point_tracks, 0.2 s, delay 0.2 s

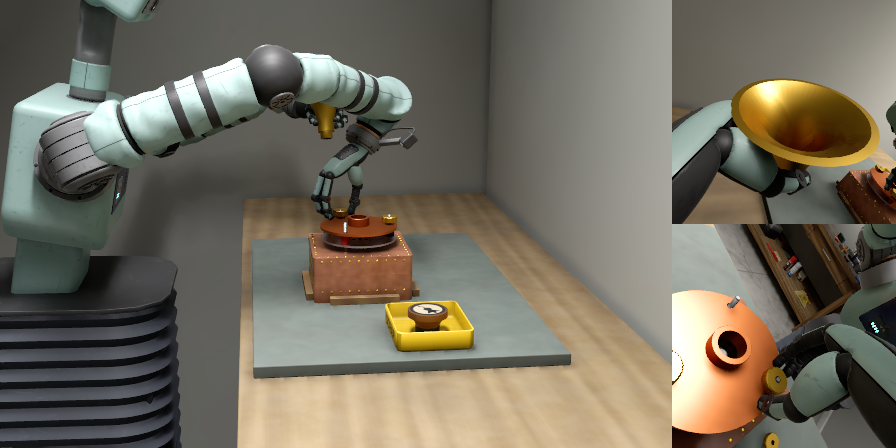R 7 -23 1639, 0 97 26, -88 13 -47, 30, tips 13 18 104, 20 61 105, 5 61 105. L -20 -211 1980, 9 53 -84, -100 3 -8, 27, tips 13 -19 105, 20 -58 105, 5 -60 105. Base. Camera 1363, -1 -97 -25
0: (339.0, 140.4, 1.608)
1: (351.8, 208.0, 1.651)
2: (326.1, 211.6, 1.627)
3: (0.013, 0.018, 0.104)
4: (0.020, 0.061, 0.105)
5: (0.005, 0.061, 0.105)
10: (320.8, 96.3, 2.081)
11: (313.7, 121.0, 1.978)
12: (336.6, 120.5, 1.982)
13: (0.013, -0.019, 0.105)
14: (0.020, -0.058, 0.105)
15: (0.005, -0.060, 0.105)
base: (0.000, 0.000, 0.000)

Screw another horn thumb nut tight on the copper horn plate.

0: (338.4, 139.9, 1.607)
1: (340.9, 206.2, 1.661)
2: (337.2, 213.0, 1.613)
10: (320.7, 96.1, 2.081)
11: (317.1, 120.8, 1.978)
12: (333.0, 120.4, 1.981)
13: (0.014, -0.032, 0.102)
14: (0.019, -0.051, 0.104)
15: (0.005, -0.054, 0.104)
